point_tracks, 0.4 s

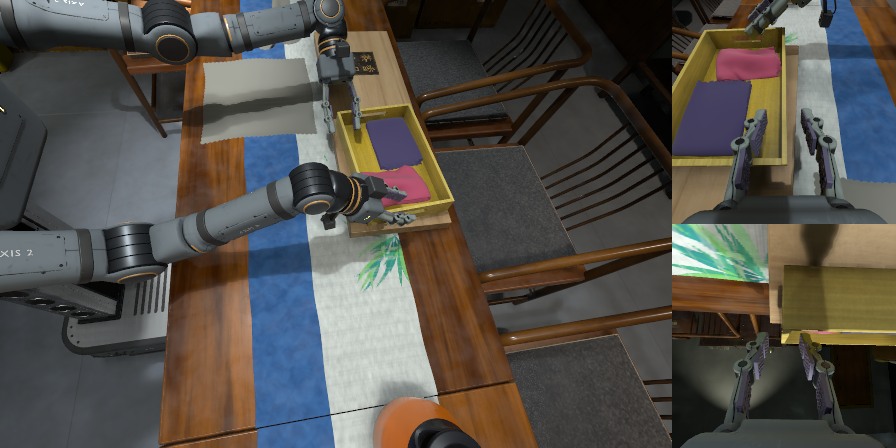R 134 -35 639, 75 9 66, -25 -88 40, 42. L 18 -231 725, 16 97 19, -97 19 -17, 46. Camera 637, 8 -43 -90
0: (359.7, 197.6, 0.561)
1: (406.2, 219.3, 0.627)
2: (396.0, 193.0, 0.652)
10: (334.7, 67.2, 0.703)
11: (328.9, 124.5, 0.720)
12: (356.6, 120.7, 0.731)

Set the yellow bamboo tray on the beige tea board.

0: (337.2, 189.5, 0.489)
1: (396.6, 225.5, 0.548)
2: (376.7, 175.1, 0.591)
10: (328.7, 24.1, 0.675)
11: (313.5, 85.7, 0.688)
12: (360.6, 80.3, 0.707)
